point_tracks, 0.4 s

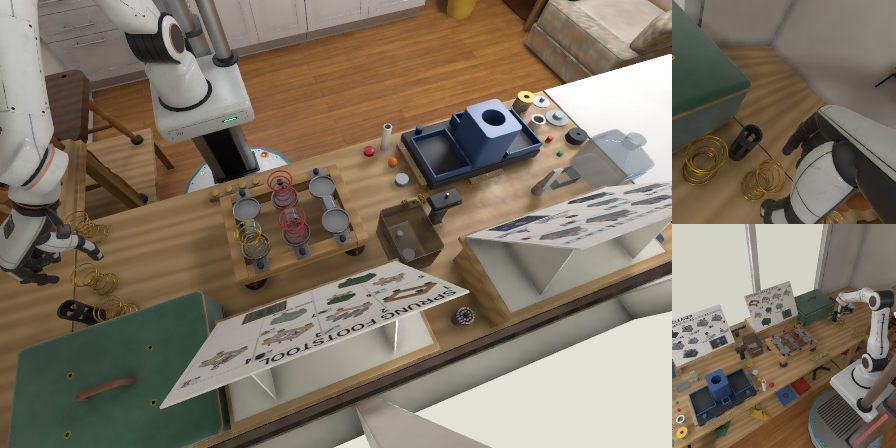R -613 99 712, 2 45 89, -82 51 -24, 51, tips 21 16 177, 21 116 178, 9 62 106, -14 57 94, -31 56 84. Base. Camera 798, -2 -46 -89
0: (23.8, 245.8, 0.605)
1: (87.2, 257.5, 0.721)
2: (55.5, 274.2, 0.704)
3: (0.021, 0.016, 0.177)
4: (0.021, 0.116, 0.178)
5: (0.009, 0.062, 0.106)
6: (-0.014, 0.057, 0.094)
7: (-0.031, 0.056, 0.084)
base: (0.000, 0.000, 0.000)

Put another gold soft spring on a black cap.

0: (23.0, 249.5, 0.617)
1: (85.0, 260.8, 0.733)
2: (53.2, 277.3, 0.714)
6: (-0.014, 0.058, 0.093)
7: (-0.029, 0.056, 0.084)
